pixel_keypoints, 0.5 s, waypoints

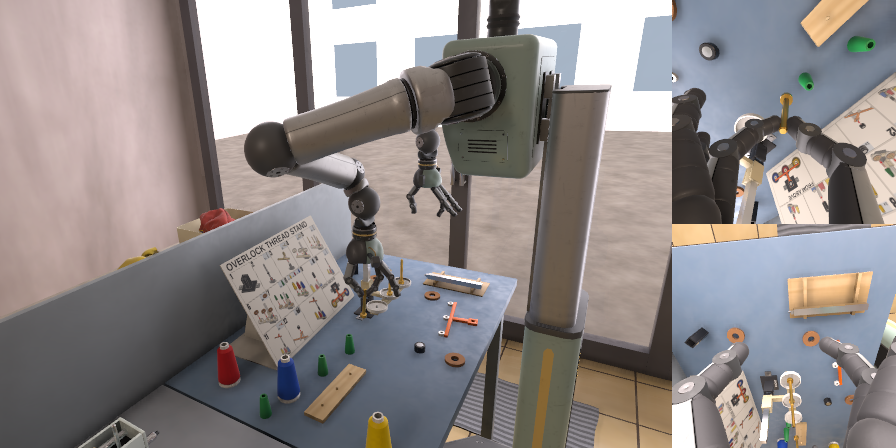R 305 -45 1468, 5 94 33, 85 13 -51, 69, tips 0 -44 145, 23 103 129, 0 43 147, -23 100 132. L 73 170 1114, 3 95 32, -99 8 -15, 2, tips 0 10 144, 23 -79 145, 0 -9 146, -23 -83 143. Base. Camera 701, -5 -94 -33

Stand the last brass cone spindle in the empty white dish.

R590427501578477499601481502t500500500i500499500r500503497 L540516565537578563543576563t500485493i500501500m500524488r500502501 B499500500
